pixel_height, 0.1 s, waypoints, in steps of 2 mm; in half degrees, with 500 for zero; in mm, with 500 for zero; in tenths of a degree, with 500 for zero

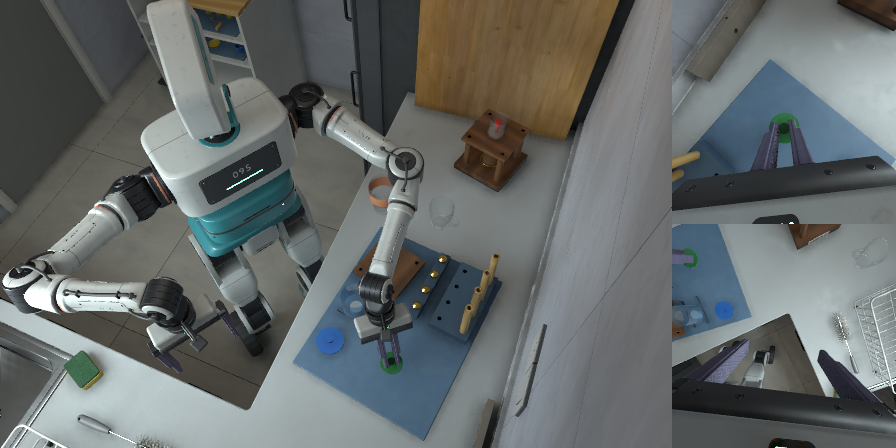R -391 1103 404, 0 100 0, -84 0 -55, 128. L 11 1340 442, 10 94 -33, -96 1 -29, 19. Base. Camera 2198, -8 84 54, 100 10 0

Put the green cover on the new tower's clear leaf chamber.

R205347548500500500500 L411312446501476501496 B500500500
